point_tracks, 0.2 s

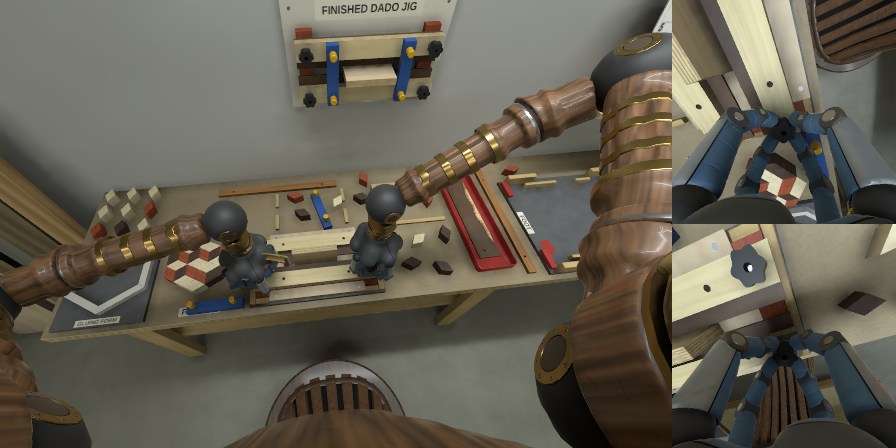R 101 118 803, 0 56 83, 55 69 -47, 29, tips 0 -23 179, 25 0 179, 1 25 179, -23 0 179. L -216 150 781, 0 55 83, 57 69 -45, 28, tips 0 24 179, 24 -1 179, -1 -24 180, -24 1 179. Base. Camera 784, 0 -55 -83
0: (375.0, 243.1, 0.704)
1: (365.0, 257.8, 0.815)
2: (375.2, 270.7, 0.792)
3: (0.000, -0.023, 0.179)
4: (0.025, 0.000, 0.179)
5: (0.001, 0.025, 0.179)
6: (-0.023, 0.000, 0.179)
10: (246.6, 257.4, 0.681)
11: (261.8, 283.4, 0.770)
12: (254.2, 270.0, 0.792)
13: (0.000, 0.024, 0.179)
14: (0.024, -0.001, 0.179)
15: (-0.001, -0.024, 0.180)
16: (-0.024, 0.001, 0.179)
base: (0.000, 0.000, 0.000)

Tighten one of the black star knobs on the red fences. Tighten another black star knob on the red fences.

0: (374.8, 243.6, 0.703)
1: (368.8, 259.1, 0.812)
2: (371.3, 269.7, 0.793)
3: (0.000, -0.014, 0.174)
4: (0.008, 0.001, 0.171)
5: (-0.001, 0.010, 0.171)
6: (-0.009, -0.001, 0.171)
10: (246.8, 257.3, 0.681)
11: (258.3, 282.2, 0.771)
12: (258.1, 271.0, 0.790)
13: (0.000, 0.011, 0.174)
14: (0.010, 0.000, 0.172)
15: (0.000, -0.007, 0.171)
16: (-0.009, 0.000, 0.171)
